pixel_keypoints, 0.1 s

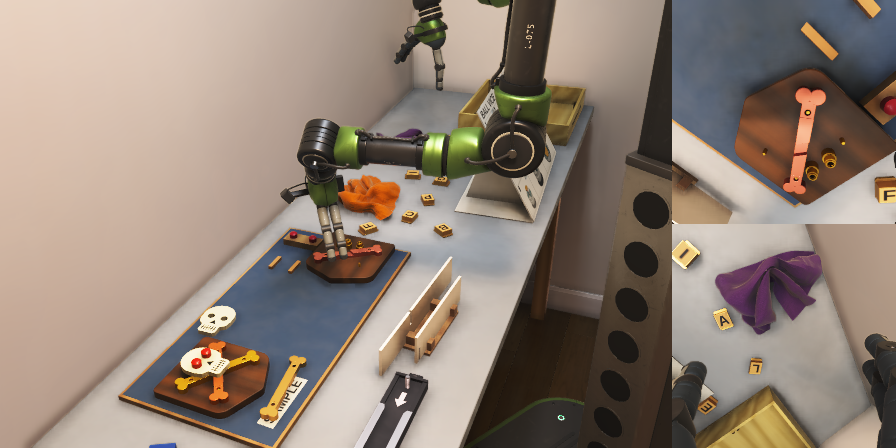R 224 -409 1854, -16 72 68, -65 -59 48, 126, tips 0 -75 146, 12 74 147, -12 74 147. L -11 32 1419, 13 91 40, -16 -38 91, 126, tips 0 95 133, 12 -93 134, -12 -94 134. Base. Camera 815, -4 -87 -50

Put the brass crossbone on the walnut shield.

R593210500602291500563251500 L480462460485521464489571460t500491506i500509506m500510507 B500500500
